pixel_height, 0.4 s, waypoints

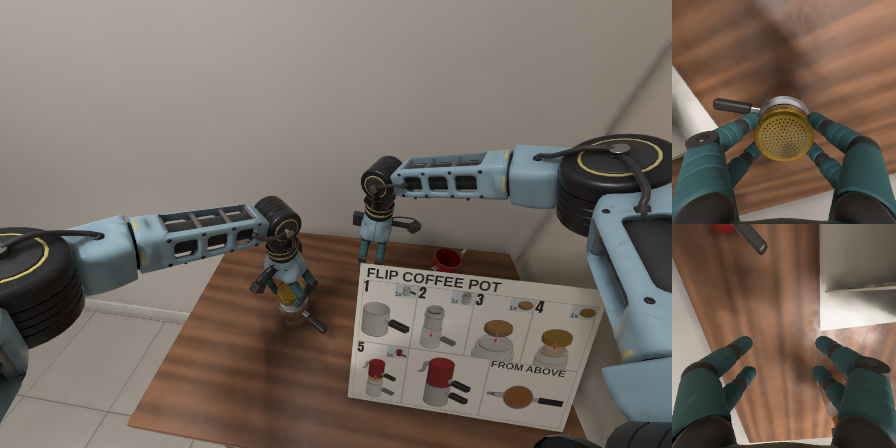R 90 511 433, 0 100 0, -26 0 -97, 65, tips 19 -40 131, 19 41 131, -19 40 131, -19 -40 131. L -104 543 352, 0 100 1, -85 0 53, 46, tips 19 31 130, 19 -31 131, -19 -31 131, -19 32 131. Base. Camera 662, 0 69 73, 100 0 0

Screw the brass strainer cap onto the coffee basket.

R372253151500500500499i500500500m500500500r500500500 L290290114499616501485t499480495i502536486m502534487r502465487 B500500500
